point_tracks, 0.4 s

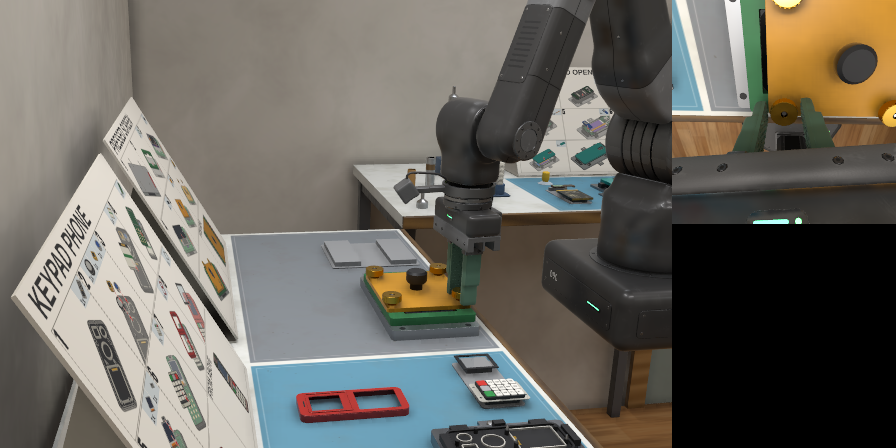R 172 91 1076, -2 96 28, -28 -27 92, 33. Base. Camera 424, 2 -96 -27
0: (466.3, 204.8, 1.043)
1: (468.8, 296.3, 1.052)
2: (452.5, 283.0, 1.100)
base: (0.000, 0.000, 0.000)

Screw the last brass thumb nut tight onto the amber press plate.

0: (466.4, 204.4, 1.043)
1: (466.4, 293.4, 1.060)
2: (455.0, 284.9, 1.091)
